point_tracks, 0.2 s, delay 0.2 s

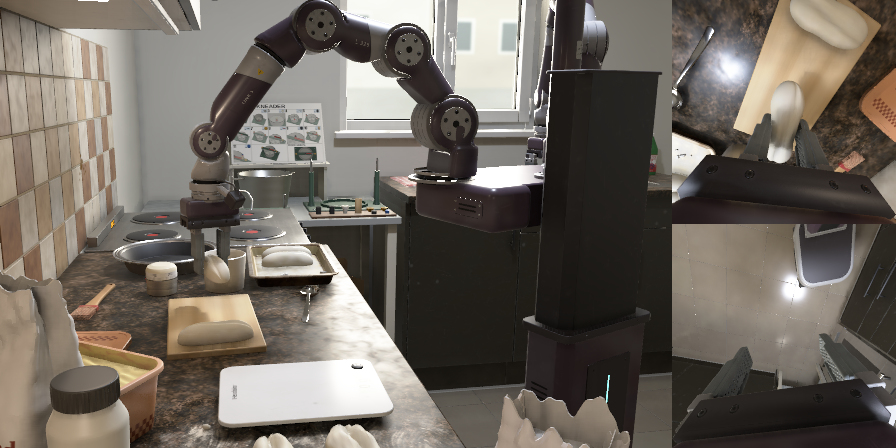R 543 -103 1702, 0 98 21, -84 12 -52, 94. L -226 74 1179, -2 98 19, -87 8 -48, 34. Base. Camera 407, 0 -98 -20
0: (546.2, 137.4, 1.676)
1: (557.8, 181.8, 1.732)
2: (528.2, 185.6, 1.672)
10: (208.7, 198.4, 1.156)
11: (195.3, 265.7, 1.166)
12: (224.2, 262.4, 1.192)
base: (0.000, 0.000, 0.000)

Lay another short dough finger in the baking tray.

0: (546.3, 137.4, 1.676)
1: (557.8, 181.8, 1.732)
2: (528.2, 185.5, 1.672)
10: (229.6, 186.1, 1.218)
11: (219.5, 251.0, 1.223)
12: (242.2, 246.4, 1.261)
